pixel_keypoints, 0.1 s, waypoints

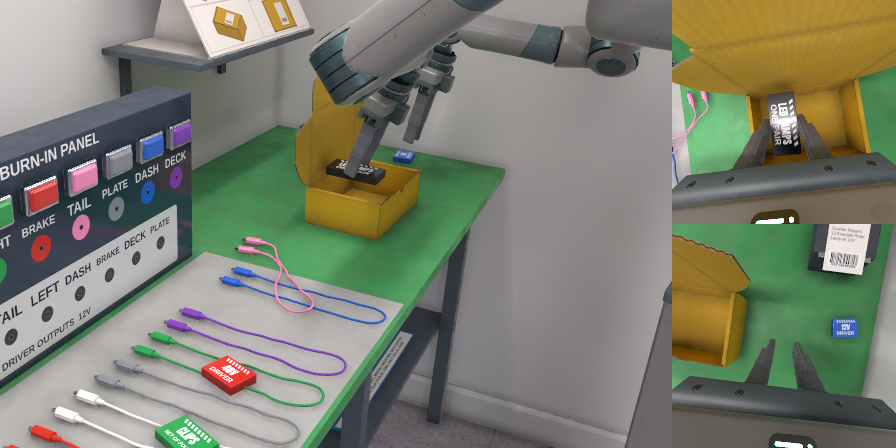R 174 -202 1767, -28 86 42, 40 -29 87, 32. L 43 -116 1542, -36 79 50, 42 -34 84, 49. Base. Camera 629, 7 -91 -40

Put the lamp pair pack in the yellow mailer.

R592294499571370500578364500 L539391521523458518510472522 B500501500
